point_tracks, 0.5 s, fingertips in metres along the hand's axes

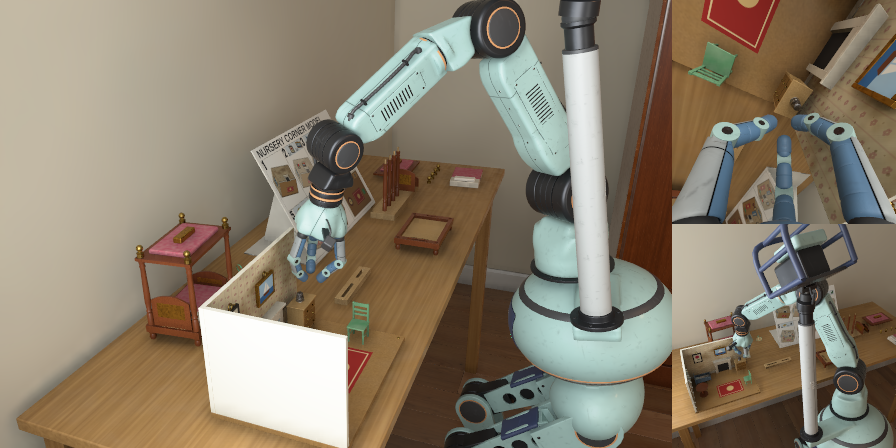R -44 89 1148, -17 87 46, -92 -31 25, 20, tips 0 -18 147, 16 9 146, -15 9 147. Base. Camera 666, -2 -92 -40
0: (321.5, 214.3, 1.092)
1: (320.9, 274.4, 1.143)
2: (301.7, 267.4, 1.153)
3 thumb: (0.000, -0.018, 0.147)
4 index: (0.016, 0.009, 0.146)
5 middle: (-0.015, 0.009, 0.147)
base: (0.000, 0.000, 0.000)

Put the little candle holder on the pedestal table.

0: (326.2, 171.5, 1.185)
1: (330.8, 229.6, 1.232)
2: (312.4, 225.1, 1.243)
3 thumb: (0.000, -0.017, 0.147)
4 index: (0.015, 0.009, 0.146)
5 middle: (-0.015, 0.008, 0.147)
